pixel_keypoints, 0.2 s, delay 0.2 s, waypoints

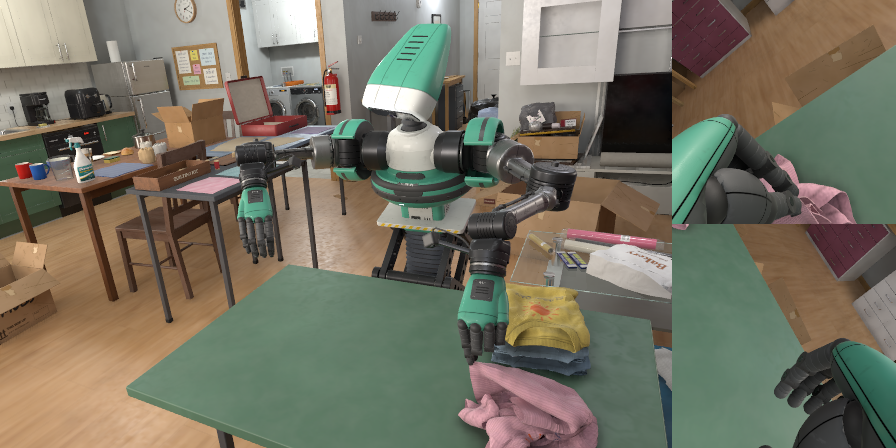R -155 52 1105, 9 93 34, 12 33 -94, 42, tips 15 18 125, 21 75 125, 4 75 125, -13 76 121, -27 78 109. L 229 221 809, 9 93 35, 40 -35 85, 0, tips 14 -41 126, 17 -52 126, 7 -45 63, -10 -43 56, -22 -42 51. Base. Camera 628, -9 -94 -34

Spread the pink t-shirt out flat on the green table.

R425458500432526497432539502t500499500i500499500m500500500r500500500l500501500 L626565489627657490624666490t503477492i503520491m500500501r500500500l501501500 B500500500
